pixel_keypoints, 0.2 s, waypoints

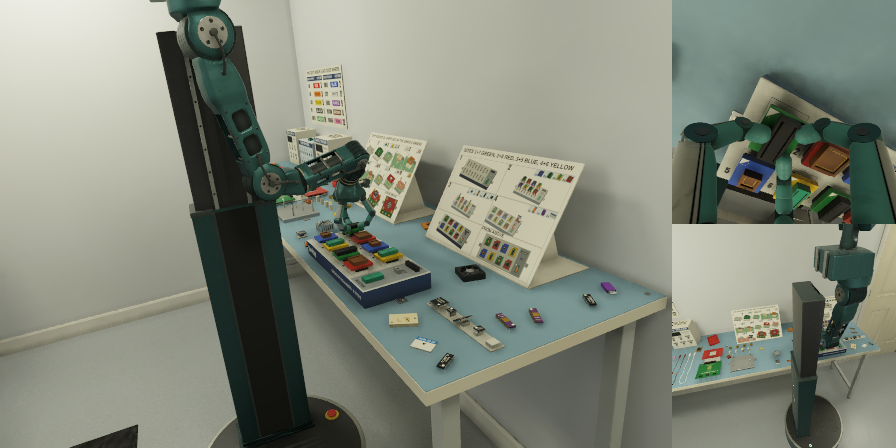R 51 15 1325, 12 94 31, 36 25 -90, 31, tips 0 -25 136, 19 11 136, -20 12 136. Base. Camera 509, -11 -94 -32

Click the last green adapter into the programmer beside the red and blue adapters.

R512450501514505496519509506t500503499i498497499m500497500 B500500500
